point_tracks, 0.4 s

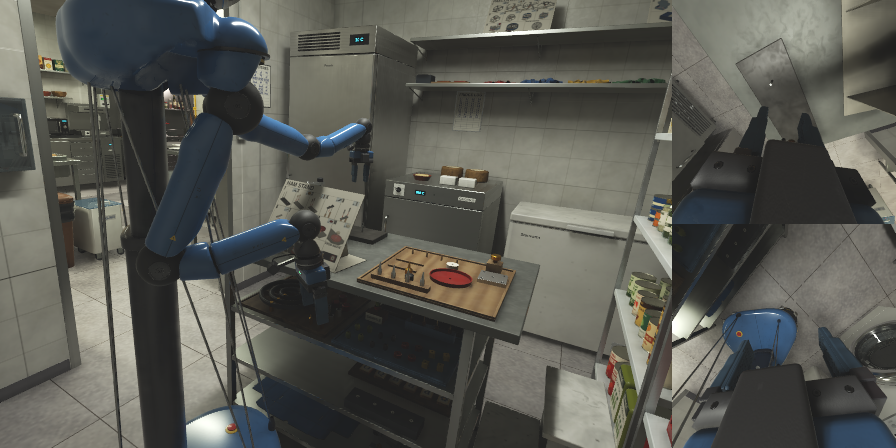R -54 215 972, 9 95 31, 40 25 -88, 94. L 105 -197 1689, -5 96 26, -92 6 -39, 44. Base. Camera 1383, 5 -96 -26
0: (308.6, 264.8, 0.935)
1: (306.3, 298.5, 1.022)
2: (322.2, 318.7, 0.922)
10: (360.7, 150.6, 1.658)
11: (352.3, 178.3, 1.676)
12: (365.4, 178.1, 1.701)
base: (0.000, 0.000, 0.000)

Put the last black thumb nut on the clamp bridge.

0: (308.3, 264.6, 0.935)
1: (306.0, 298.3, 1.023)
2: (321.9, 318.4, 0.922)
10: (360.4, 150.5, 1.658)
11: (352.1, 178.3, 1.677)
12: (365.2, 178.1, 1.702)
base: (0.048, -0.045, 0.037)
